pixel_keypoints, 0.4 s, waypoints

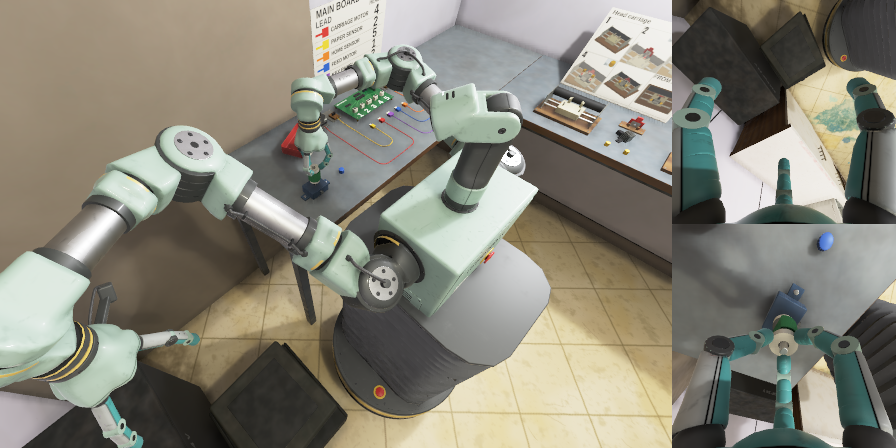R -69 -178 959, 1 58 81, 68 59 -43, 28, tips 0 -22 146, 19 11 145, -19 11 145. L -292 231 464, 1 58 81, 73 -56 39, 142, tips 0 82 147, 71 -41 147, -71 -41 147. Base. Camera 787, -1 -58 -81

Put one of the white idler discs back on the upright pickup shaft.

R474363490471403493483417489t500494500i504503500m496502500 L254701500355671500250792500 B500500500
